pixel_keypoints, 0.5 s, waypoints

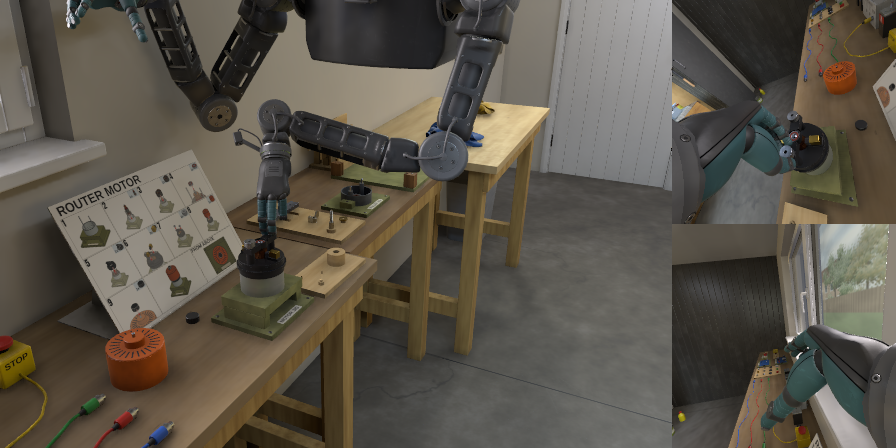R -405 -358 1134, 23 87 -44, -74 -14 -65, 96, tips 15 -12 123, 21 106 124, 4 106 125, -13 107 122. L -137 5 1297, 0 92 40, -4 -40 91, 18, tips 15 -30 125, 24 -62 125, 6 -63 125, -10 -40 66. Base. Camera 1548, -1 -92 -40

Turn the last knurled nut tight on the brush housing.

R272140500t500500500 L431420500434500494431505506t501485495i499506498m500506498r500500497 B500500500
